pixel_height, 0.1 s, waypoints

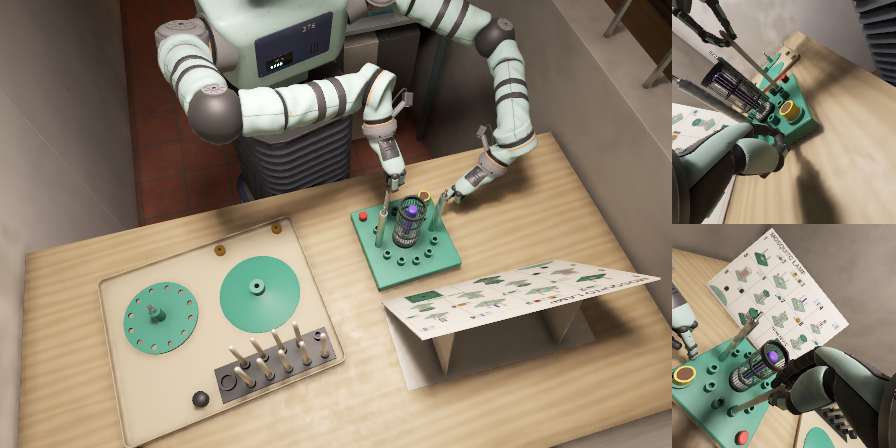R 107 813 524, -1 100 -1, 33 0 -94, 2, tips 13 32 105, 20 47 105, 5 47 106. L 286 964 569, -3 100 -2, 80 4 60, 0, tips 28 -65 80, 24 -93 101, 5 -34 54. Base. Camera 1000, 0 89 46, 100 1 0

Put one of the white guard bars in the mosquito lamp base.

R389184177500500500498t500511496i499495498m500494497 L457200028502500497500t500500500i498518504m500500501 B500501500
